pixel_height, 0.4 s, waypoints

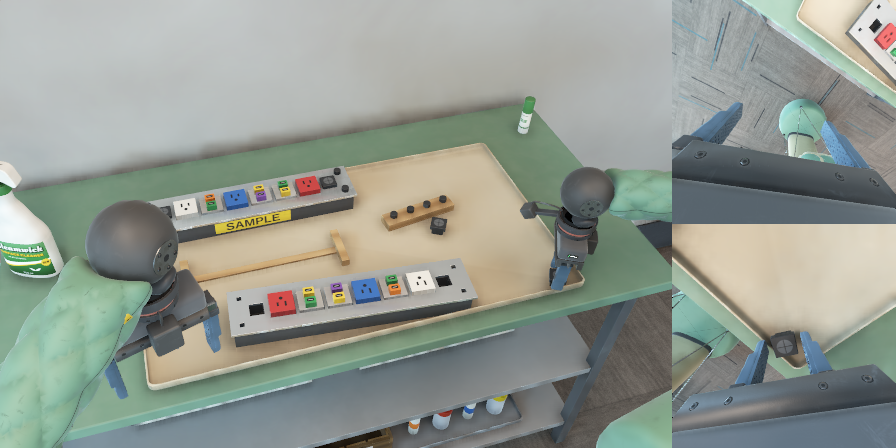R 437 969 853, 0 100 0, 21 0 98, 46. L -198 690 459, 0 100 0, 83 0 55, 110. Camera 1004, 1 70 71, 100 -1 0

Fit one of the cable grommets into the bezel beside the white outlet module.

R556272035500500500472 L167362313
